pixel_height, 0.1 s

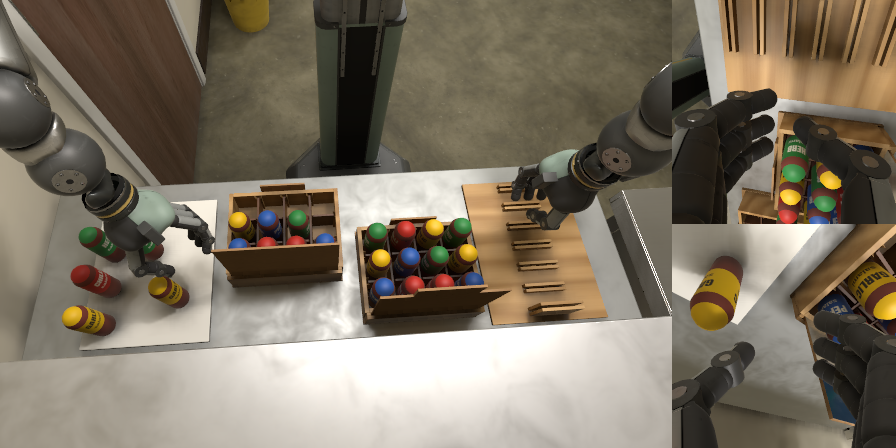R -245 606 203, 25 96 -15, 66 -5 75, 48, tips 0 -34 145, 23 32 147, 0 32 147, -23 32 147. L 348 598 295, -1 99 15, 6 15 -99, 15, tips 0 17 145, 23 -15 146, 0 -15 146, -23 -15 146. Base. Camera 769, 1 92 39, 100 -1 0

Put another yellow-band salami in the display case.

R159268162500500500501t500500500i500500500m500501500r500500500 L531202172500500500501t500500500i500500500m500500500r500500500 B500500500
